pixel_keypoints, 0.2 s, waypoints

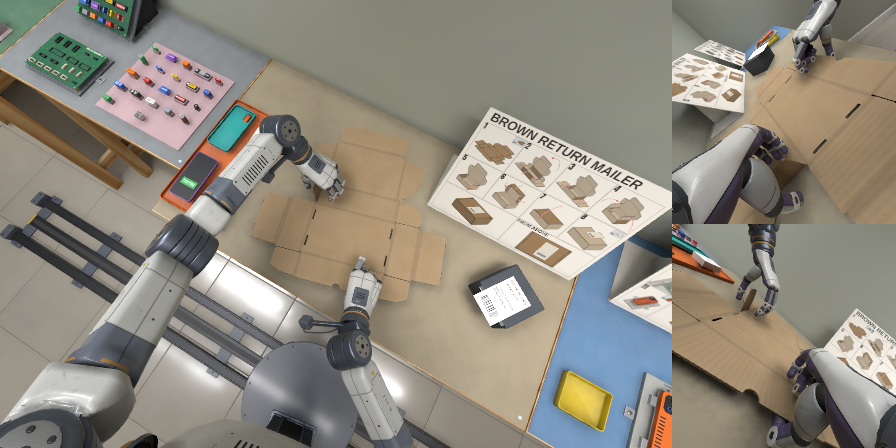R 55 140 834, 8 -5 100, 26 -96 -7, 30, tips 16 16 107, 16 78 108, 6 44 74, -10 40 66, -22 39 59. L -43 -91 884, -3 30 95, -90 -43 11, 56, tips 16 -10 125, 21 -83 126, 4 -80 126, -15 -81 123, -29 -80 111. Base. Camera 1645, 2 -31 -95

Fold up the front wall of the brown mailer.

R519595502518589501523566502t500501500i500499500m500499500r500500500l500500500 L482420500465437503502462498t500520499i500480500m500476499r502475499l500481494 B500500500
